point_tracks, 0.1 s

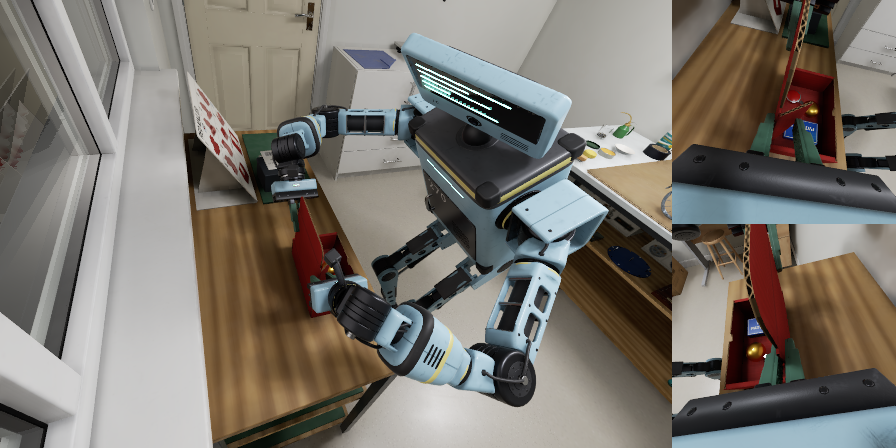R -95 8 805, 14 99 -1, -92 13 -37, 6. L -33 127 701, -38 -10 92, 92 -13 37, 26. Base. Camera 734, 16 -69 -71
0: (292.3, 180.8, 0.806)
1: (303.4, 225.4, 0.810)
2: (293.9, 226.7, 0.800)
10: (341.8, 295.0, 0.591)
11: (330.2, 276.5, 0.710)
12: (311.1, 280.5, 0.693)
base: (0.000, 0.000, 0.000)

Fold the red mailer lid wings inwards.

0: (292.7, 181.3, 0.805)
1: (302.6, 226.1, 0.807)
2: (295.3, 227.1, 0.800)
10: (338.0, 289.3, 0.597)
11: (325.6, 272.3, 0.715)
12: (309.8, 275.4, 0.701)
